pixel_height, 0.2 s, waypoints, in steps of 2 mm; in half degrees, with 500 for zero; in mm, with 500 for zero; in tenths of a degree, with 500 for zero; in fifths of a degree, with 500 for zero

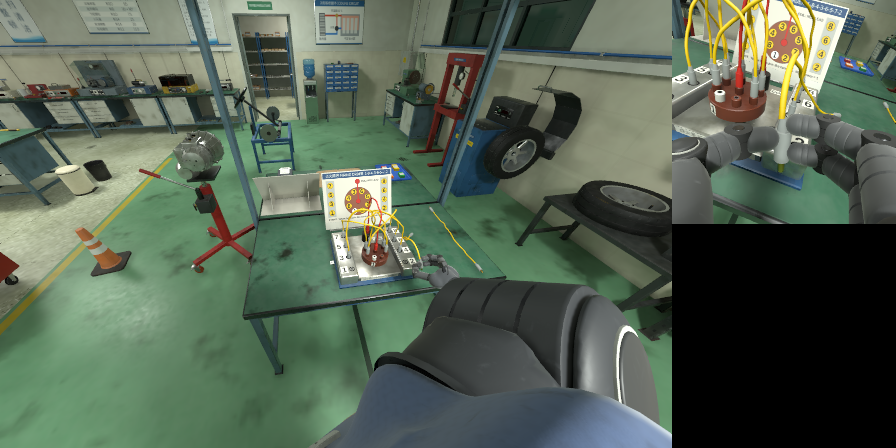R 363 746 643, -33 33 88, 91 -15 39, 6, tips 0 -16 159, 15 11 160, -15 14 160. Base. Head -40 39. Camera 1732, 0 64 77, 100 0 0

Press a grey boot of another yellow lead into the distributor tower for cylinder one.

R407258496513496508494t500519488i500485491m500484491 B500500500 E500500
